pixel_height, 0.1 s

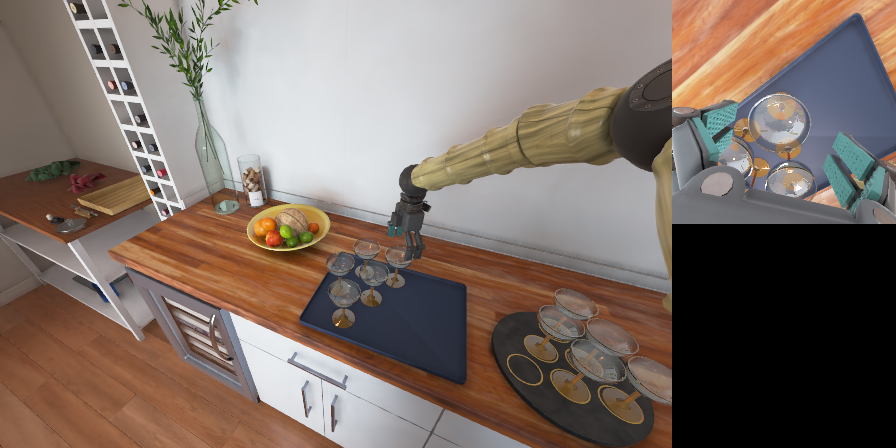R 215 530 655, 0 100 0, 25 0 -97, 112. Base. Camera 695, 0 56 83, 100 0 0

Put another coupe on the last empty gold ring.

R401247159500500500500 B500500500
